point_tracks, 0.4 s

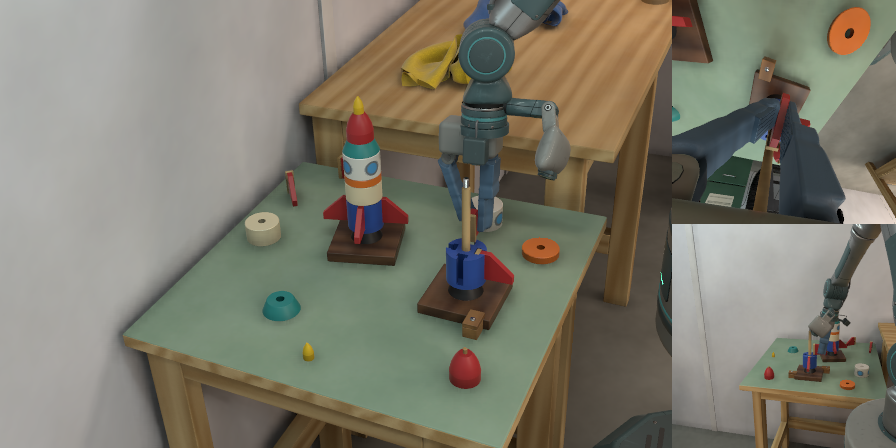R 209 -6 1307, 2 92 39, 90 14 -40, 8. Base. Camera 823, -7 -84 -54
0: (482.1, 140.0, 1.261)
1: (469.8, 217.7, 1.312)
2: (488.2, 220.4, 1.301)
base: (0.000, 0.000, 0.000)

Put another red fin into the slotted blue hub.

0: (482.3, 143.8, 1.263)
1: (471.7, 221.4, 1.314)
2: (485.1, 223.4, 1.306)
